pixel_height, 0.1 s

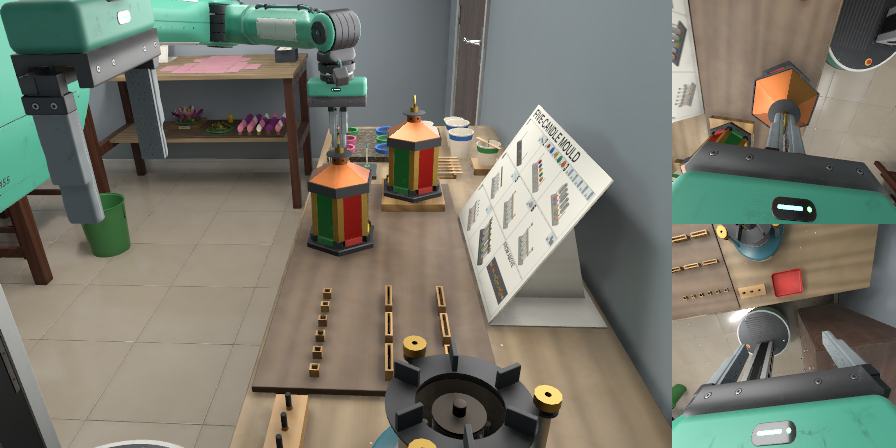R -164 141 376, 0 100 0, -7 0 -100, 110. L -6 340 1033, 0 100 -1, -100 0 10, 5. Base. Camera 575, -2 45 89, 100 3 0

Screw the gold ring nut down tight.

R122170433 L338140235500500500539 B500500500
